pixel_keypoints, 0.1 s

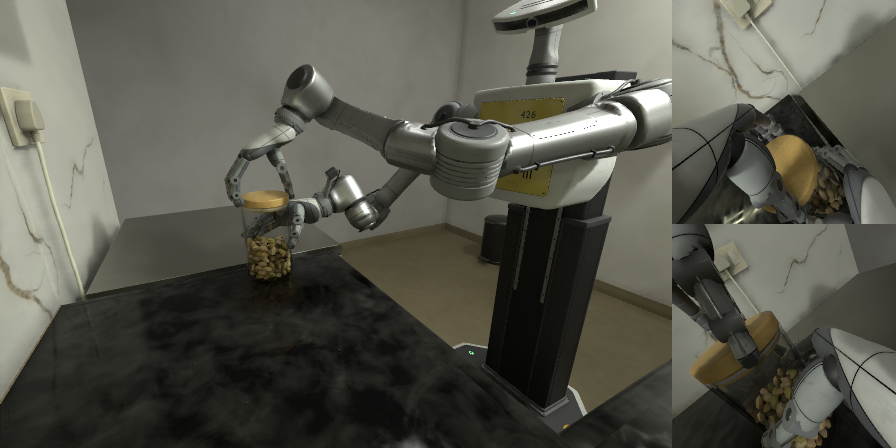R -148 30 703, -35 66 -67, -92 -10 38, 93, tips 10 -5 133, 25 104 136, 7 103 136, -11 103 131. L -152 -60 677, 4 96 29, 90 -16 40, 92, tips 10 4 134, 25 -102 136, 6 -106 135, -11 -103 131. Camera 329, -2 -95 -31

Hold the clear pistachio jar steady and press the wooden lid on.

R456469501451523506414515497t497532501i499488502m500490499r500492501 L421377507450459502405469512t501463501i499521501m500516500r501506500
